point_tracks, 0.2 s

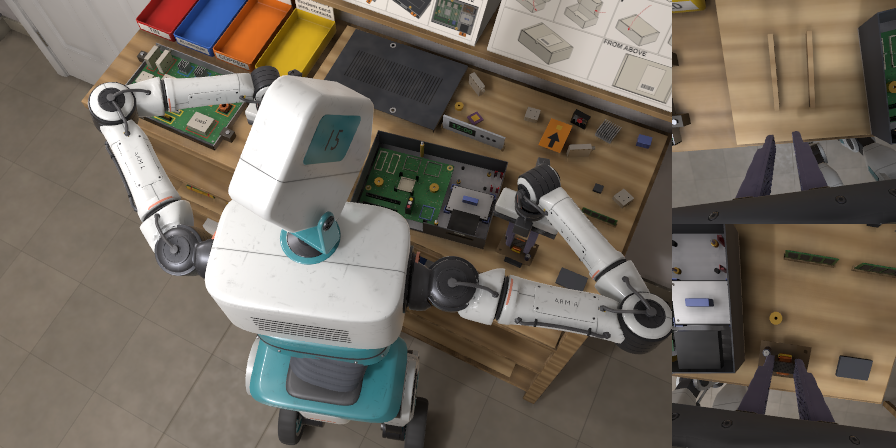R 401 41 1476, 10 44 89, 88 39 -29, 29. L -115 -166 1597, 10 44 89, 90 34 -27, 26. Base. Camera 1448, -10 -44 -89
0: (526.6, 217.0, 1.370)
1: (507.6, 237.5, 1.484)
2: (529.1, 246.3, 1.469)
10: (277.6, 123.5, 1.490)
11: (295.0, 155.7, 1.591)
12: (277.9, 149.8, 1.603)
base: (0.000, 0.000, 0.000)

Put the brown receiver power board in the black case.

0: (525.3, 202.5, 1.346)
1: (512.5, 226.9, 1.456)
2: (521.5, 230.5, 1.450)
10: (277.5, 123.7, 1.491)
11: (295.0, 155.8, 1.591)
12: (277.8, 149.9, 1.603)
